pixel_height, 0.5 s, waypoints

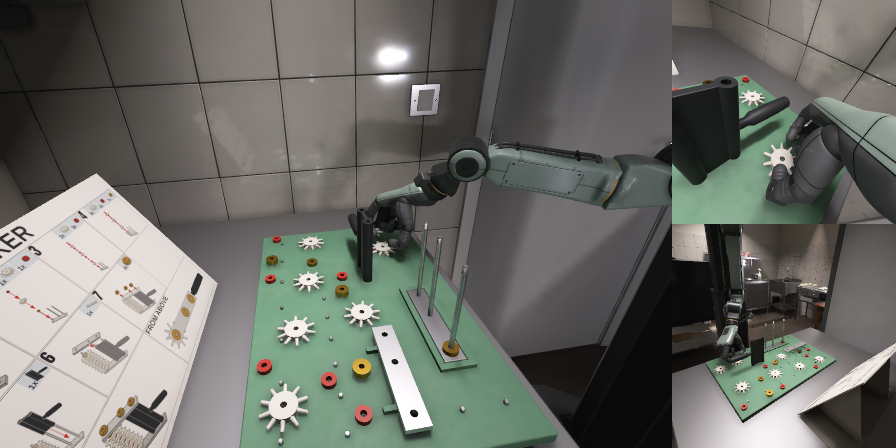R 93 384 638, -29 93 -20, -56 0 83, 27, tips 22 24 129, 22 88 131, 8 52 89, -14 49 79. Base. Camera 422, -2 46 89, 100 4 0

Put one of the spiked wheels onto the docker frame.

R381248022500502500497t500502500i500498499m500500501r500500501 B500500500
